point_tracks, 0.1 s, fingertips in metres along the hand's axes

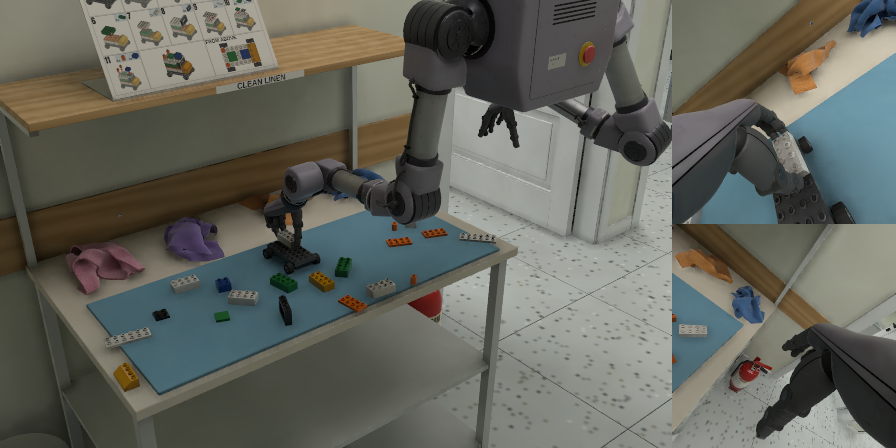R 445 -235 2027, 2 90 44, -60 -35 72, 96, tips 15 -12 123, 26 105 124, 5 106 125, -16 106 122, -40 102 103. L -121 31 1903, 4 89 46, 60 34 -72, 57, tips 15 -11 125, 24 -83 125, 5 -83 125, -12 -43 56, -27 -36 54. Base. Camera 935, -1 -90 -44
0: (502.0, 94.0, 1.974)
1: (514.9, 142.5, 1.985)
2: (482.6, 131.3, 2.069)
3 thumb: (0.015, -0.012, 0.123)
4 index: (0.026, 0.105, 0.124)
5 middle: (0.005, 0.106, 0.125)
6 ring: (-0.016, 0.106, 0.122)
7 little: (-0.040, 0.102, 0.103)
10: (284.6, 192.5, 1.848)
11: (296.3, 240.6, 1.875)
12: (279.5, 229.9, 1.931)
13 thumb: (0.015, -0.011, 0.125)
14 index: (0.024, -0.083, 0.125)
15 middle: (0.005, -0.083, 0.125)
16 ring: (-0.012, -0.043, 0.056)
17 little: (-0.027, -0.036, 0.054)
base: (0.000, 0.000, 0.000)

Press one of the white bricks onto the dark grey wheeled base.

0: (502.2, 94.1, 1.974)
1: (515.1, 142.6, 1.985)
2: (482.8, 131.5, 2.069)
10: (286.2, 197.6, 1.850)
11: (296.8, 244.5, 1.881)
12: (283.2, 236.1, 1.926)
13 thumb: (0.019, -0.049, 0.116)
14 index: (0.022, -0.062, 0.122)
15 middle: (0.005, -0.063, 0.120)
